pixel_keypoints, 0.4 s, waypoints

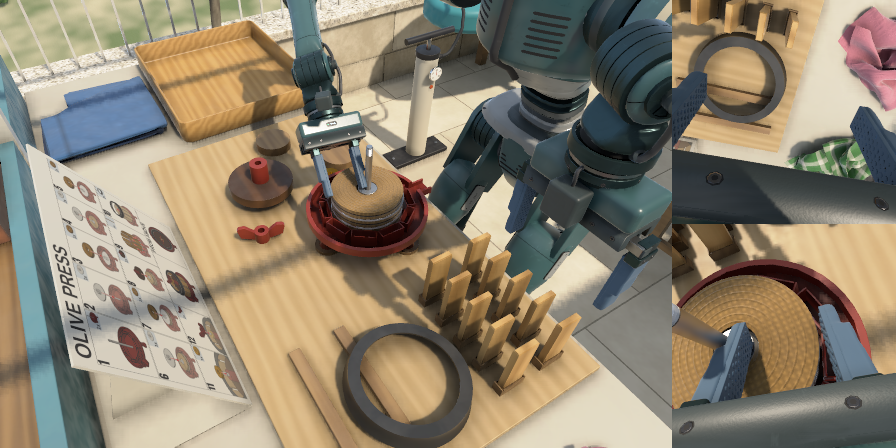R 15 -66 843, 26 96 -2, -94 25 -23, 52. L 234 34 508, 1 70 71, 51 61 -61, 110. Base. Camera 694, -1 -70 -71

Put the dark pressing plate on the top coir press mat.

R477298485 B500500500
